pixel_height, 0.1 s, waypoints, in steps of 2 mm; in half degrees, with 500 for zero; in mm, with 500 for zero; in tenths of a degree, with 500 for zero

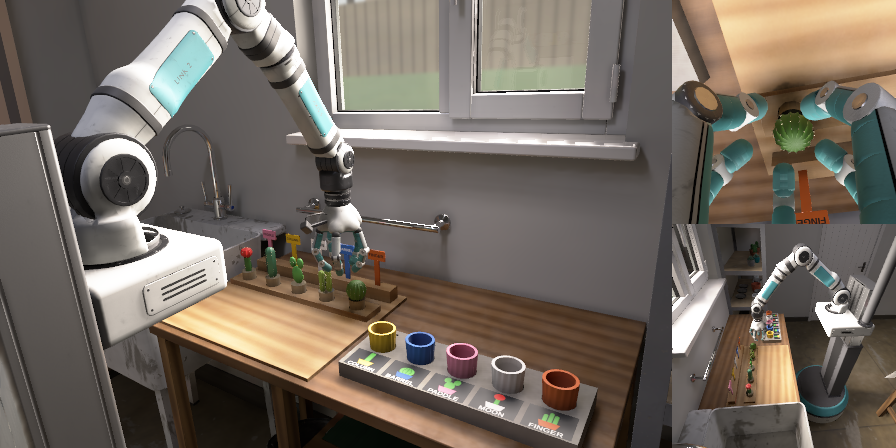R -16 453 1097, 0 100 0, 19 0 98, 50, tips 0 -33 147, 31 -10 147, 19 27 147, -20 27 146, -31 -10 147. Base. Camera 1383, -2 31 95, 100 7 0

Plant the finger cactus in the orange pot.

R329254465500509500501t500500499i499500499m500499499r500500499l500500500 B499500500
